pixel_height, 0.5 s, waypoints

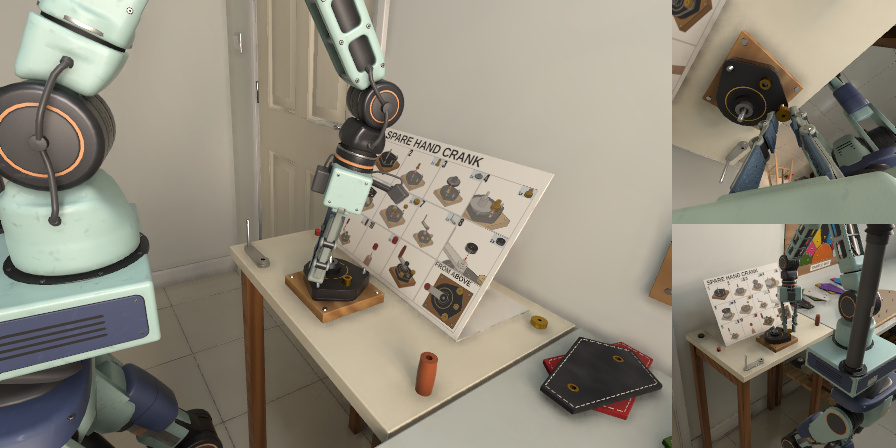R -13 330 595, -25 97 0, 1 0 -100, 24. Base. Camera 416, 2 39 92, 100 -5 0

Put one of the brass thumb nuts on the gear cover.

R317271073500500500476 B500500500
